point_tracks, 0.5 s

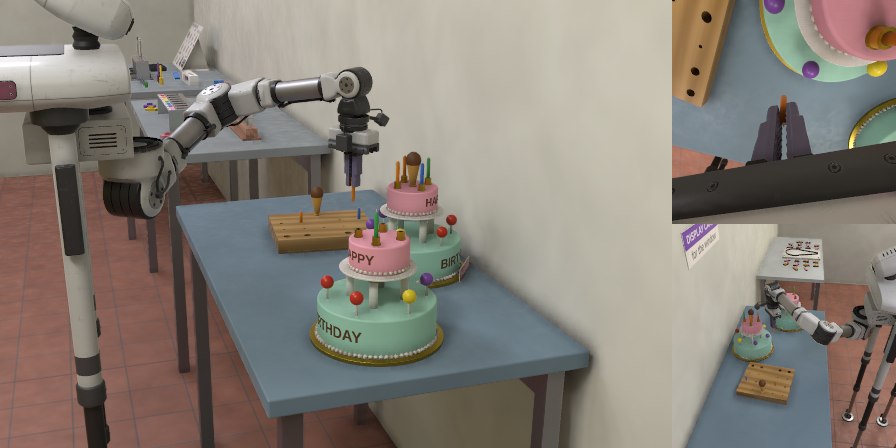R 39 -99 1930, 0 95 31, 78 20 -60, 7. Base. Camera 709, 0 -95 -30
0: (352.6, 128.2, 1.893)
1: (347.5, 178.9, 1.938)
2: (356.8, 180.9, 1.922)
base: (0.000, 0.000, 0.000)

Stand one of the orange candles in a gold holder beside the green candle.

0: (364.6, 126.2, 1.768)
1: (360.2, 180.8, 1.811)
2: (367.6, 182.4, 1.799)
